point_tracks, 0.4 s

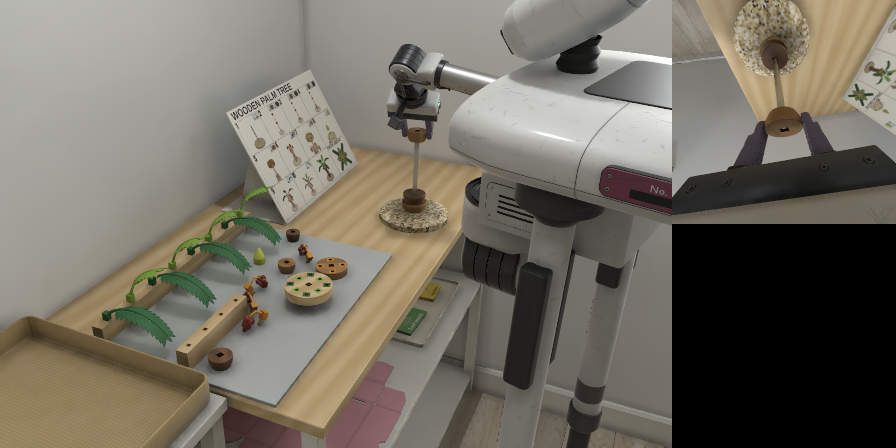R 189 -214 1598, 18 51 84, -95 -14 29, 47. Base. Camera 774, -1 -89 -46
0: (411.7, 96.9, 1.497)
1: (430.5, 132.4, 1.589)
2: (402.1, 129.6, 1.608)
base: (0.000, 0.000, 0.000)

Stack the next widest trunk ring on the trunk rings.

0: (411.7, 102.1, 1.502)
1: (428.3, 137.2, 1.595)
2: (404.1, 134.7, 1.611)
